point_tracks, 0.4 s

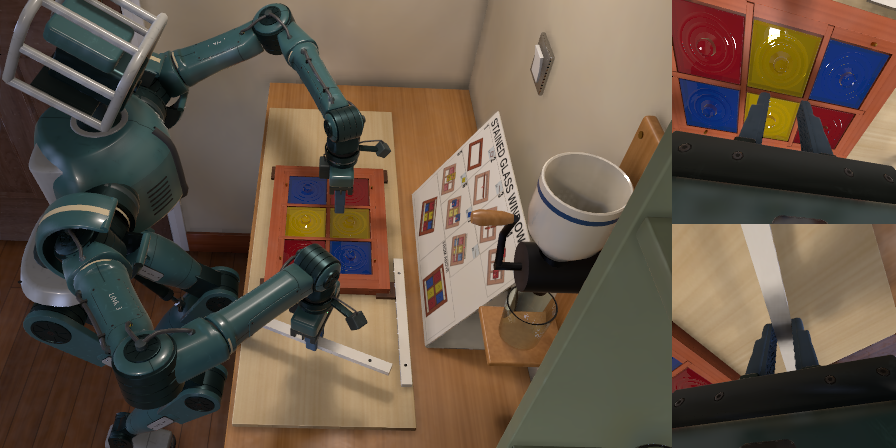R -39 209 1200, -4 67 74, -38 67 -63, 19. L 8 -49 1396, -3 67 74, -1 74 -67, 32. Base. Camera 1118, 4 -67 -74
0: (315.0, 298.9, 1.111)
1: (318.1, 328.9, 1.212)
2: (309.6, 345.4, 1.187)
10: (340.9, 157.9, 1.308)
11: (338.5, 208.8, 1.379)
12: (338.7, 191.3, 1.414)
base: (0.000, 0.000, 0.000)

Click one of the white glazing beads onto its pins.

0: (304.9, 259.0, 1.168)
1: (308.1, 295.1, 1.262)
2: (301.2, 301.5, 1.251)
10: (330.1, 120.5, 1.331)
11: (328.2, 172.0, 1.403)
12: (328.5, 155.5, 1.438)
